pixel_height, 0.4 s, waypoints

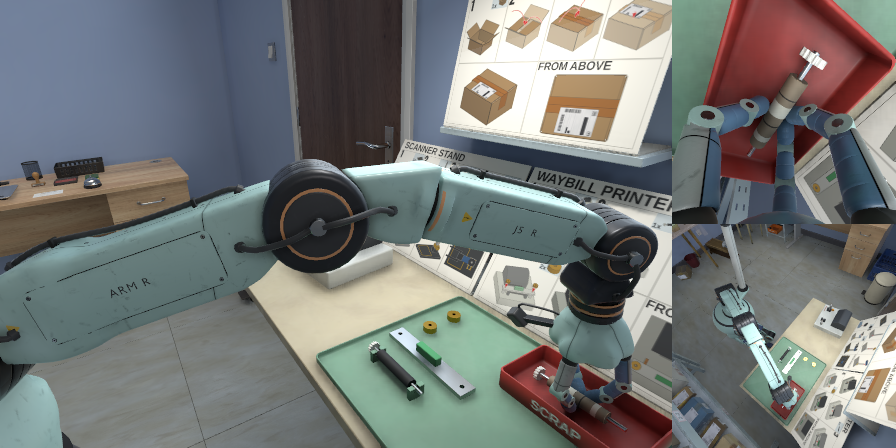R 333 460 447, 10 99 6, 87 -11 49, 15, tips 0 -25 147, 6 7 145, -9 7 144. Base. Camera 488, -2 37 93, 100 5 0

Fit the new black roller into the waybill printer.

R579373062500500500522t500498500i517506501m487506502
